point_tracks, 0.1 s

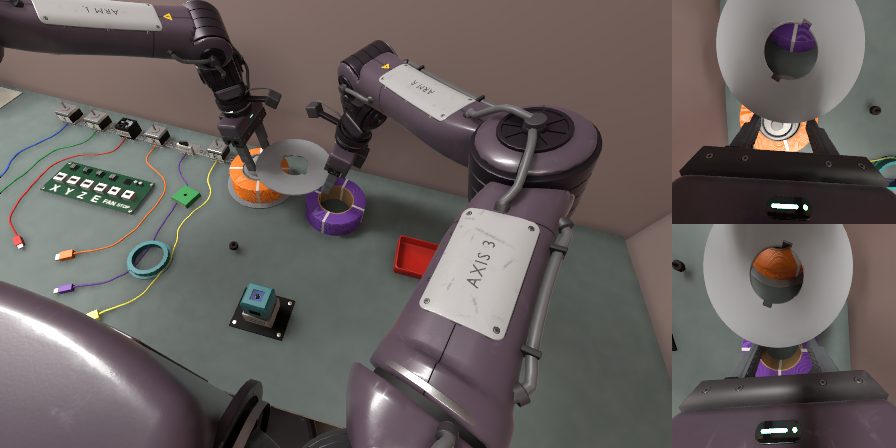R -9 -107 716, -30 48 83, 31 -77 56, 64. L -182 -161 735, 14 60 79, -30 79 -54, 64. Base. Camera 643, 8 -56 -83
0: (348.7, 139.8, 0.617)
1: (325.1, 189.5, 0.693)
2: (336.8, 164.1, 0.740)
10: (237.4, 109.0, 0.640)
11: (249.2, 166.5, 0.712)
12: (264.8, 142.6, 0.758)
base: (0.000, 0.000, 0.000)

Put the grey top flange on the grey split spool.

0: (327.9, 121.5, 0.623)
1: (308.8, 174.2, 0.697)
2: (316.4, 148.6, 0.744)
10: (215.9, 102.1, 0.628)
11: (233.5, 161.0, 0.701)
12: (245.6, 136.4, 0.748)
